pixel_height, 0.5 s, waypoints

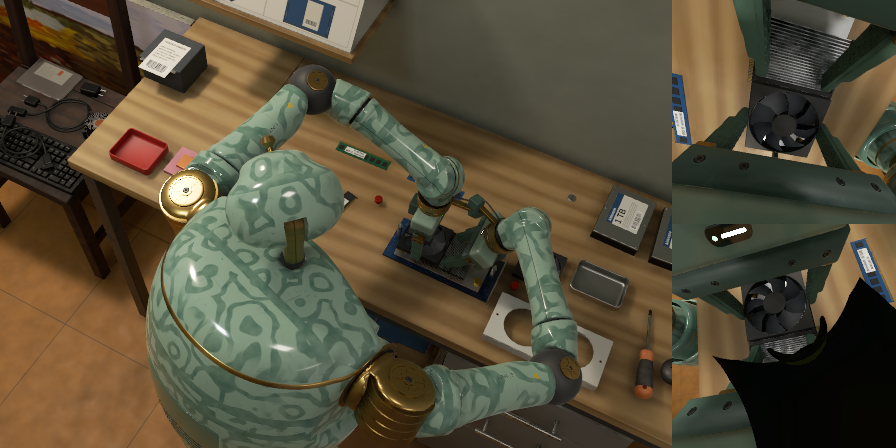R 282 1367 852, -51 81 27, 47 0 88, 60. L 222 1366 882, -1 100 0, -47 0 -88, 91. Base. Camera 1419, 2 83 56, 100 -2 0

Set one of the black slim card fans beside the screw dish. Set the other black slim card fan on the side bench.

R453253038500500499499 L426230076500500500490 B500500500
